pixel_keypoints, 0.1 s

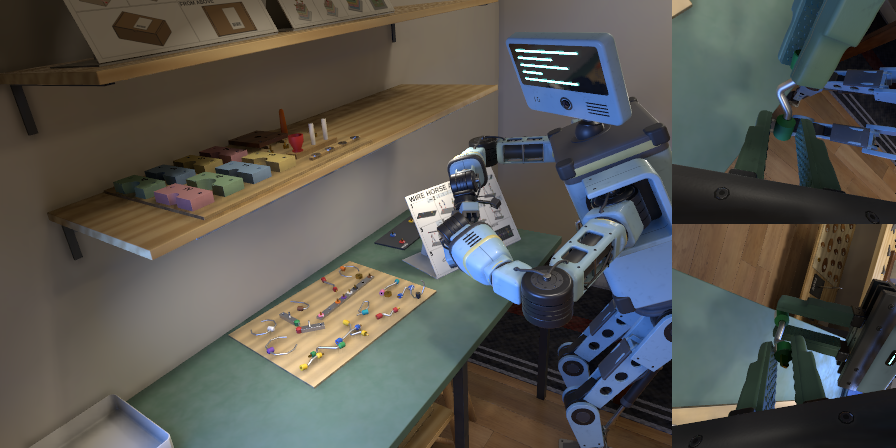R 383 69 1456, -1 92 -39, -5 -39 -92, 15. L 391 123 1426, 45 52 73, 89 -30 -33, 23. Base. Camera 916, -12 -91 -40

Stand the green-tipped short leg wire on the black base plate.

R629478500631537495633532505 L627533500648560499630568501 B500500500
